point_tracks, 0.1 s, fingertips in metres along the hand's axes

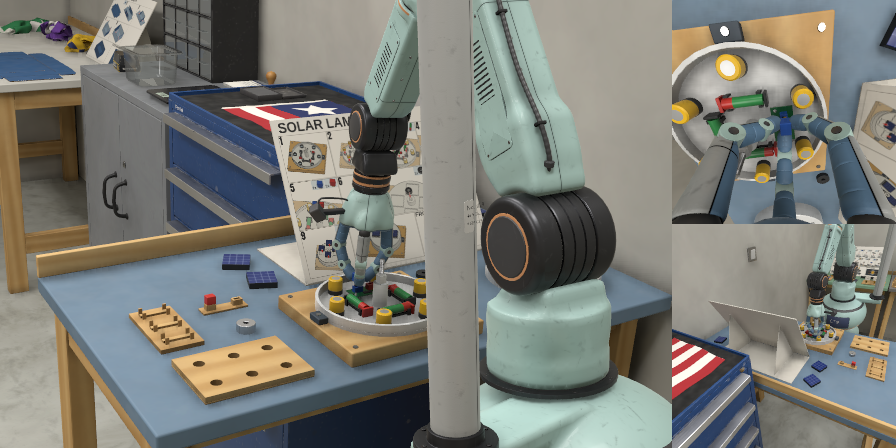R 40 83 1508, -10 93 36, 9 -35 93, 10, tips 0 -12 146, 13 8 146, -10 7 146. Base. Camera 655, 4 -94 -34
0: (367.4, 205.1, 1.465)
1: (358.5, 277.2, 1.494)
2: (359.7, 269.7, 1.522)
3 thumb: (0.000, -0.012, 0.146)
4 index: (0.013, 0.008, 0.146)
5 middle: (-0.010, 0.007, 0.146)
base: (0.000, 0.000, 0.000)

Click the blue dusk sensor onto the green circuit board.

0: (367.2, 208.1, 1.467)
1: (358.6, 278.7, 1.500)
2: (359.3, 273.8, 1.519)
3 thumb: (0.001, -0.004, 0.142)
4 index: (-0.002, -0.003, 0.137)
5 middle: (-0.002, 0.005, 0.142)
